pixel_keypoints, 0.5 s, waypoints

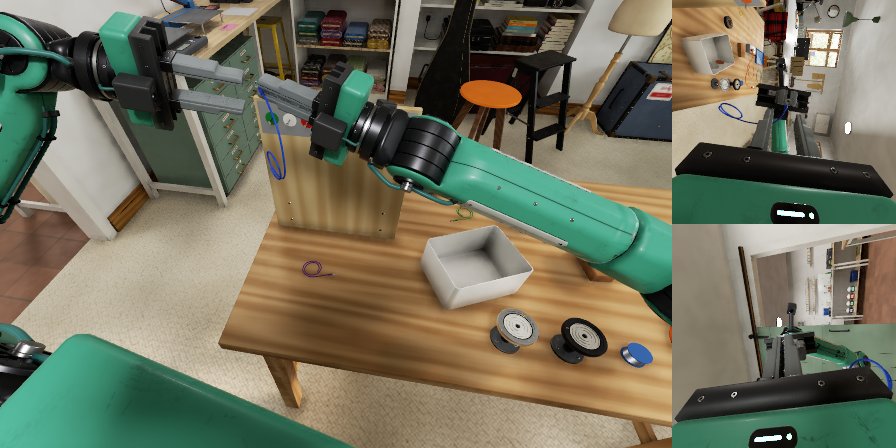R -84 -172 390, -91 -41 3, -23 57 79, 3. L -123 -160 372, 98 11 19, 21 -57 -79, 28. Camera 684, 0 -68 -73

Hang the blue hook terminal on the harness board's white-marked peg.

R519353500434287505433307496 L292274497400275497402329497
